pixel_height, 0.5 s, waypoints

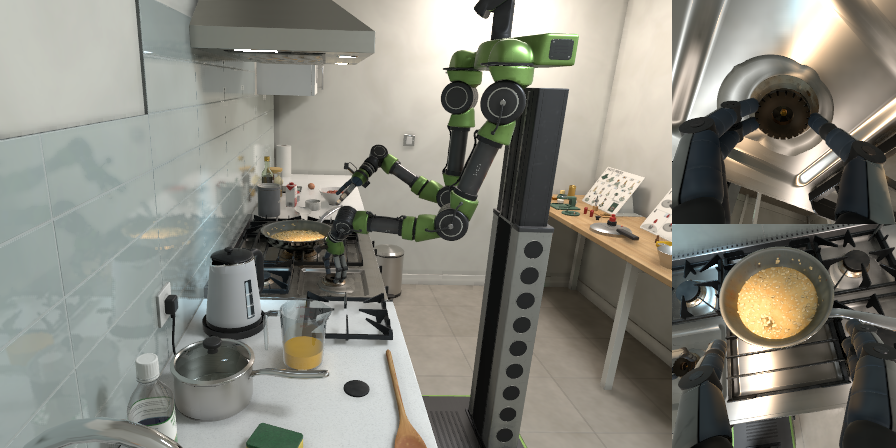R 29 450 1882, -67 75 4, 7 0 100, 126, tips 0 -75 146, 12 74 147, -12 74 147. L 10 659 1561, 0 100 0, -51 0 86, 53, tips 0 35 145, 12 -35 146, -12 -35 146. Base. Camera 685, 1 29 96, 100 -3 0

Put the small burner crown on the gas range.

R339197235i500500500 L332275023500500500485t500488498i500512498m500511498 B500500500
